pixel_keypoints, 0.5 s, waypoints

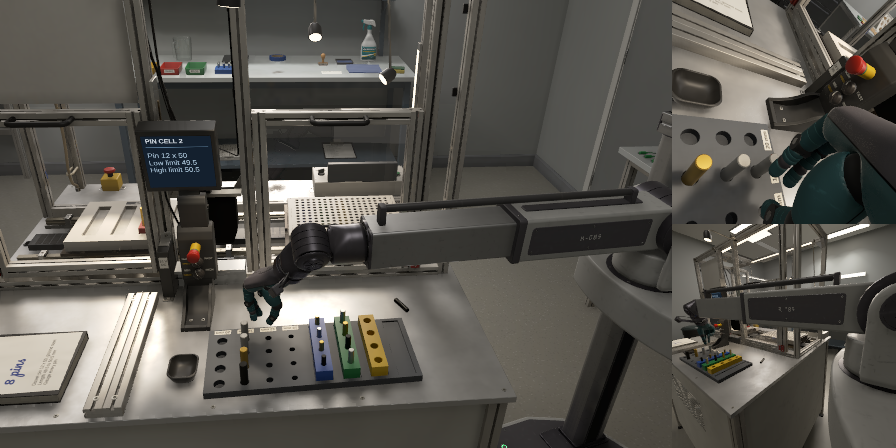R -151 191 1124, -1 87 49, -84 -27 46, 19, tips 15 30 122, 24 65 123, 6 65 123, -9 31 78, -18 32 70. Base. Camera 1718, 2 -87 -49

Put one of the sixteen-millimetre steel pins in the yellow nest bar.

R403583498415659498400649497t500500500i500500500m500499500r500500500l500500500 B500500500
